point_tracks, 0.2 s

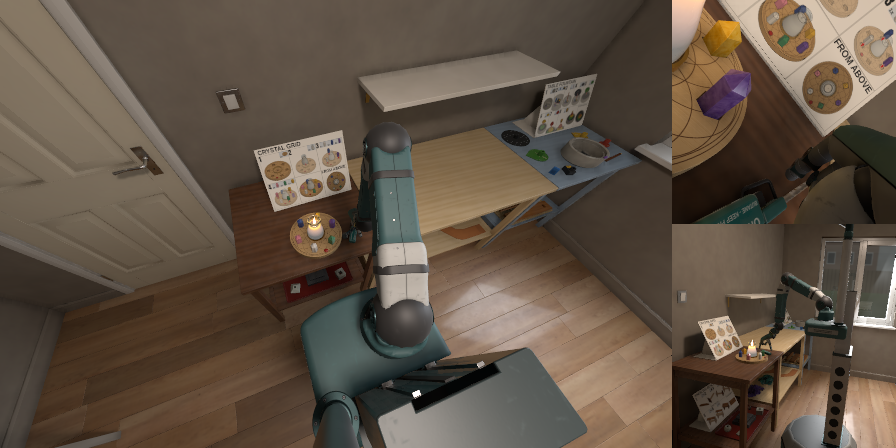R 93 5 1034, 18 48 86, -30 -81 51, 62, tips 15 -6 125, 15 100 126, 6 43 72. Base. Head -19 56. Camera 1661, 0 -56 -83
0: (352.3, 210.3, 0.931)
1: (358.2, 231.5, 1.013)
2: (352.2, 217.1, 1.055)
3: (0.015, -0.006, 0.125)
4: (0.015, 0.100, 0.126)
5: (0.006, 0.043, 0.072)
base: (0.000, 0.000, 0.000)
head: (-0.328, 0.977)

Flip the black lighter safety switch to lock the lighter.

0: (354.8, 210.8, 0.927)
1: (357.5, 233.0, 1.008)
2: (353.3, 217.7, 1.051)
3: (0.015, -0.007, 0.125)
4: (0.015, 0.100, 0.125)
5: (0.006, 0.044, 0.073)
